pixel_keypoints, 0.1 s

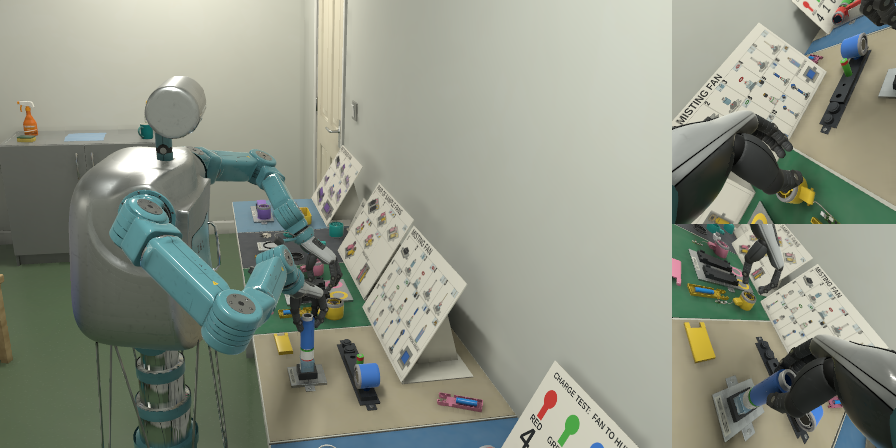R -71 245 1600, -2 94 33, 75 -21 63, 26, tips 15 27 124, 24 67 126, 6 68 125. L -40 172 1860, -2 94 34, -97 -10 23, 30, tips 15 -24 125, 23 -69 125, 7 -69 125. Base. Camera 920, 2 -94 -34

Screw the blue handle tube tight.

R472581500465648507477646494t504526491i498486496m499489496 L486530500476587501496590499t500500500i500500500m500499500
